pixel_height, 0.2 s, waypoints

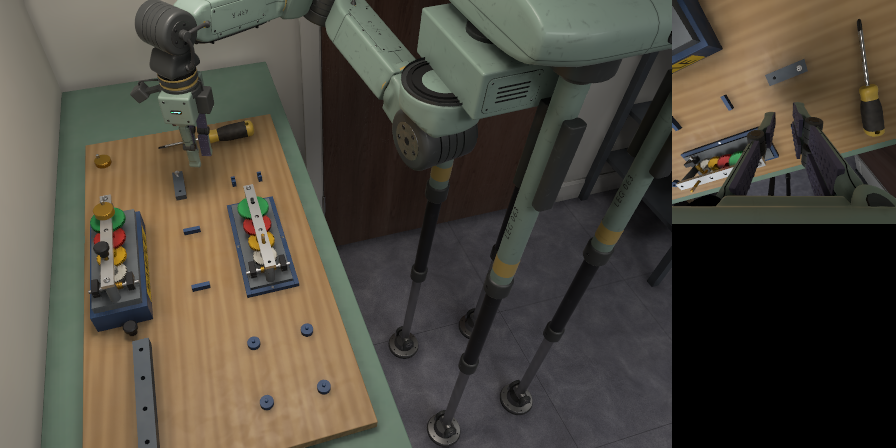R -252 675 782, 1 100 -1, 9 1 100, 22. Base. Camera 791, 0 74 67, 100 -1 0

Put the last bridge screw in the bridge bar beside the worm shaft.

R184148111500452501500 B500500500
